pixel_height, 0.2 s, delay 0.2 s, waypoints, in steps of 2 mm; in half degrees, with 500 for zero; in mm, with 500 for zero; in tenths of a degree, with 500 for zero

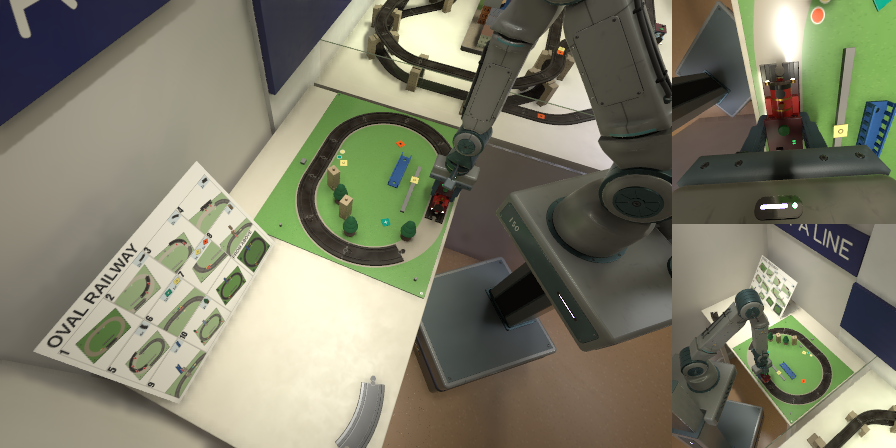R 321 775 559, 0 100 0, -92 0 40, 43. Base. Camera 1617, 2 86 51, 100 -2 0

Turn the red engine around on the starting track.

R444189430500511500491 B499500500
